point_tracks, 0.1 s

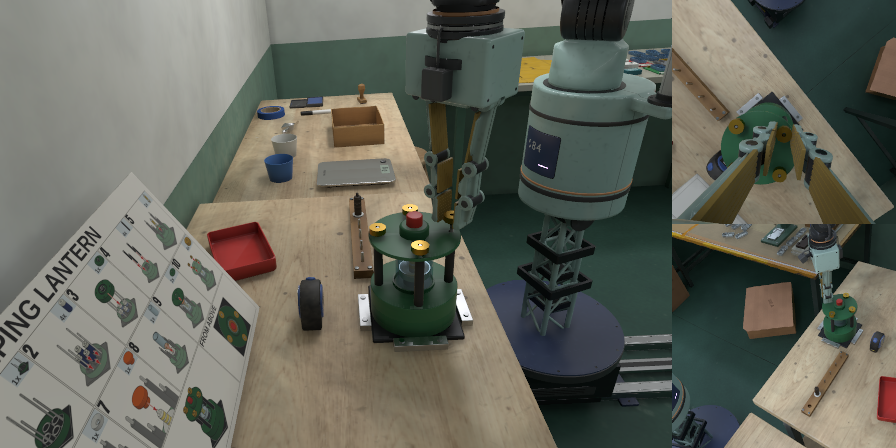R 169 -24 696, 6 87 49, 68 33 -66, 23. Base. Camera 525, -6 -87 -49
0: (456.8, 126.2, 0.637)
1: (439.2, 202.0, 0.710)
2: (464.4, 211.1, 0.681)
base: (0.000, 0.000, 0.000)

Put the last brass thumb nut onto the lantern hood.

0: (456.7, 129.8, 0.639)
1: (439.9, 205.3, 0.712)
2: (463.5, 213.9, 0.685)
